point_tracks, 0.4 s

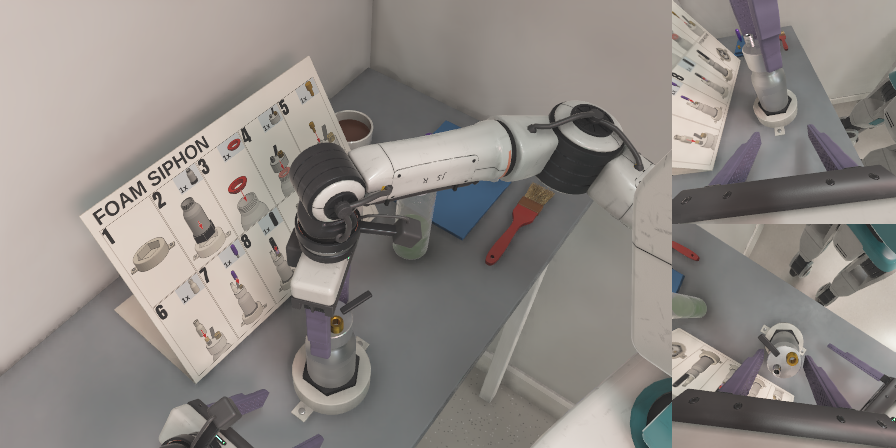R -8 123 863, 0 63 77, -27 74 -61, 73. L -66 257 879, 47 0 88, 76 50 -41, 86. Base. Camera 909, -1 -63 -78
0: (327.9, 264.4, 0.771)
1: (338.8, 290.4, 0.892)
2: (318.6, 351.0, 0.835)
10: (227.3, 447.8, 0.774)
11: (314.6, 447.0, 0.858)
12: (255.0, 396.6, 0.901)
base: (0.000, 0.000, 0.000)

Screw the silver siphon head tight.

0: (327.9, 264.4, 0.771)
1: (336.2, 298.2, 0.884)
2: (321.5, 342.3, 0.843)
